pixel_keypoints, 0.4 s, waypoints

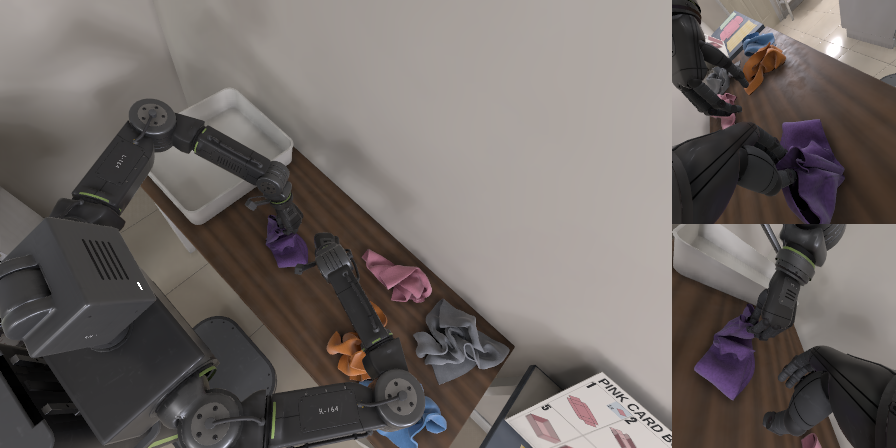R -47 83 964, -13 45 88, -8 -89 44, 40, tips 12 13 104, 18 65 105, 3 65 105, -11 67 102, -23 68 92. L -158 10 1027, -33 26 91, -69 -72 -4, 0, tips 13 -34 103, 18 -47 104, 3 -47 104, -10 -44 102, -23 -45 92. Base. Camera 1828, 13 -45 -89

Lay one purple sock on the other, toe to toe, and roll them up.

R487516500483559498482526502t500500500i500500500m500500500r500499499l500500500 L466506509452514507457521508t501488495i499506498m500503499l500499500 B500500500
